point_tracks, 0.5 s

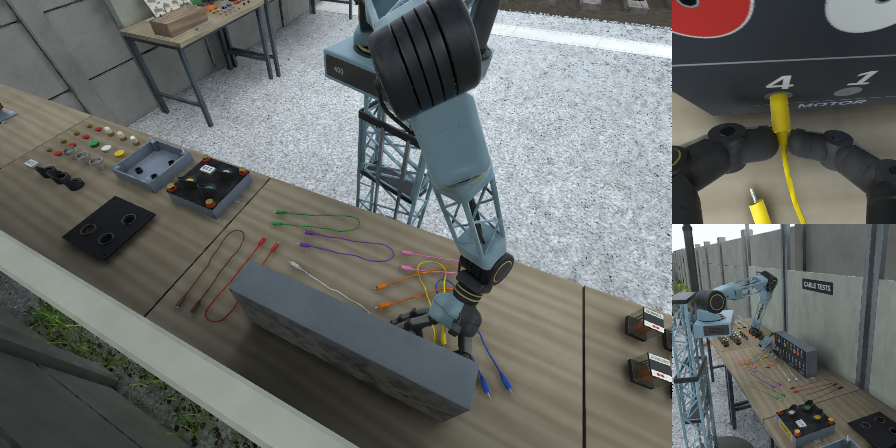R 238 327 758, -34 88 32, -83 -44 34, 5, tips 0 -16 157, 30 113 166, 0 12 159, -30 114 165. Camera 855, -3 -62 -78
0: (452.1, 315.9, 0.719)
1: (434.7, 356.4, 0.753)
2: (425.3, 350.5, 0.762)
3: (0.000, -0.016, 0.157)
4: (0.030, 0.113, 0.166)
5: (0.000, 0.012, 0.159)
6: (-0.030, 0.114, 0.165)

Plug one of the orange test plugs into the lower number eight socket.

0: (452.5, 315.8, 0.719)
1: (436.6, 357.3, 0.752)
2: (424.0, 349.3, 0.764)
3: (0.000, -0.019, 0.157)
4: (0.030, 0.124, 0.157)
5: (0.000, 0.017, 0.160)
6: (-0.030, 0.125, 0.156)
